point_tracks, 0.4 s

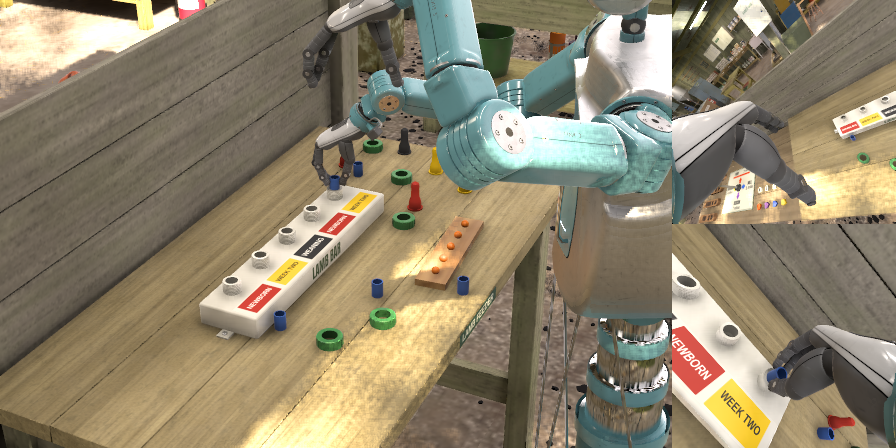R -3 -94 2228, 2 87 49, -95 -13 27, 16, tips 15 31 125, 25 61 126, 6 63 126. L 27 -207 1521, 2 87 49, 99 6 -15, 96, tips 15 12 123, 21 -106 124, 4 -106 125. Base. Camera 1087, -2 -87 -48
0: (332.6, 123.8, 2.170)
1: (342.1, 178.3, 2.223)
2: (325.5, 176.2, 2.233)
3: (0.015, 0.031, 0.125)
4: (0.025, 0.061, 0.126)
5: (0.006, 0.063, 0.126)
10: (353.1, -6.7, 1.463)
11: (395.4, 78.0, 1.512)
12: (314.0, 74.9, 1.530)
13: (0.015, 0.012, 0.123)
14: (0.021, -0.106, 0.124)
15: (0.004, -0.106, 0.125)
base: (0.000, 0.000, 0.000)

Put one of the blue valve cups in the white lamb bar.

0: (332.7, 124.6, 2.170)
1: (341.5, 178.9, 2.224)
2: (326.2, 176.9, 2.233)
3: (0.015, 0.032, 0.125)
4: (0.024, 0.060, 0.125)
5: (0.006, 0.062, 0.126)
10: (353.8, -7.0, 1.462)
11: (396.0, 77.7, 1.512)
12: (314.5, 74.6, 1.530)
